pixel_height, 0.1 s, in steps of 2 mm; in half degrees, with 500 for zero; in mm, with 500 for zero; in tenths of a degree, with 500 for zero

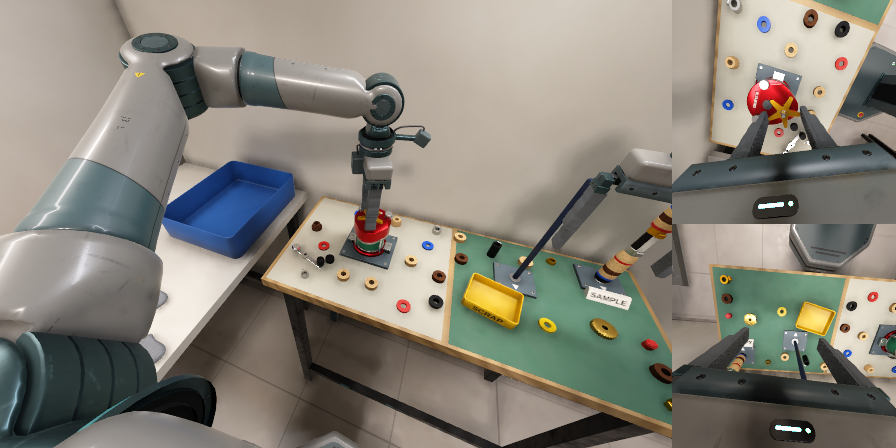R 455 326 283, 0 100 0, -90 0 44, 128. L 76 397 465, 0 100 0, 4 0 -100, 59. Base. Camera 1319, 0 68 74, 100 0 0

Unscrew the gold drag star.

R607252496 L368215461500427500490 B500500500
